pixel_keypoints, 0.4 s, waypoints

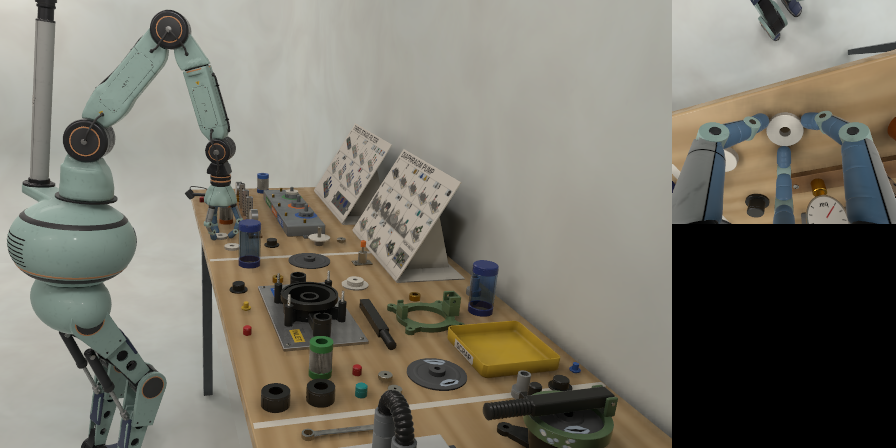R -343 27 1942, -6 95 30, 49 -23 84, 44, tips 0 -28 147, 27 15 146, -26 15 146. Base. Camera 641, 5 -95 -30

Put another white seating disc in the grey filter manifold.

R384454500379515504389510496t500506498i494496498m506496498 B500500500
